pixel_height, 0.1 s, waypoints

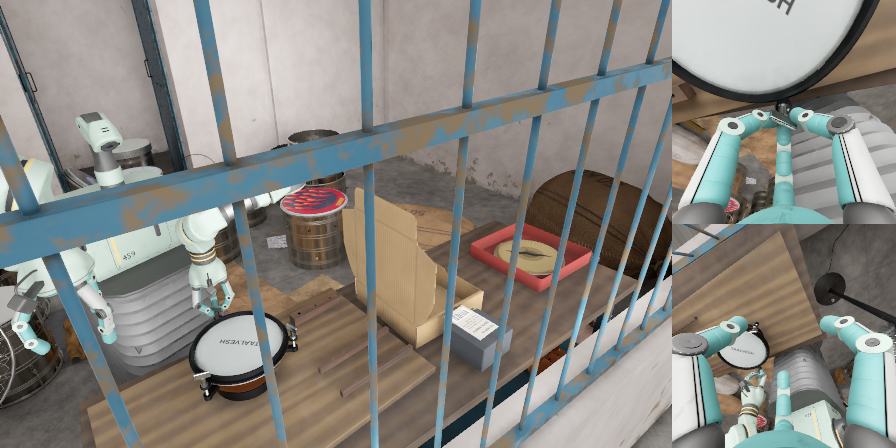R -418 417 495, 1 100 0, -93 1 36, 91, tips 0 -54 146, 47 27 147, -47 26 147. L -353 674 855, 0 100 0, -62 0 -79, 10, tips 0 16 146, 9 -9 144, -9 -5 144. Base. Camera 822, -3 46 89, 100 6 0

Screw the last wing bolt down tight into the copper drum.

R082326405500500500499t500500500i500500500m500500500 L214304156500500500505t500501499i507500501m494497501 B500501500
